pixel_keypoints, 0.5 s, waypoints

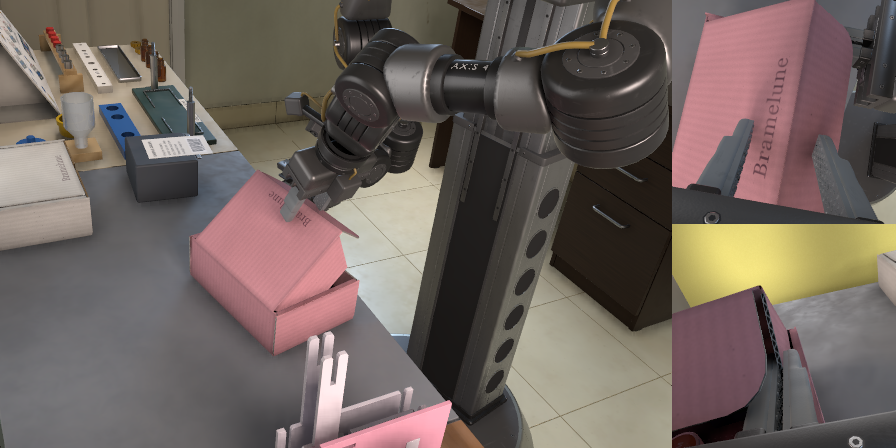R -119 -29 1095, -79 38 -48, -61 -43 67, 2. L -43 -25 990, -38 52 77, 77 -29 57, 48. Base. Camera 668, 10 -84 -53

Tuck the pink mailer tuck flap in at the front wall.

R484429499426474501420466498 L514403522482480505450484502 B500500500
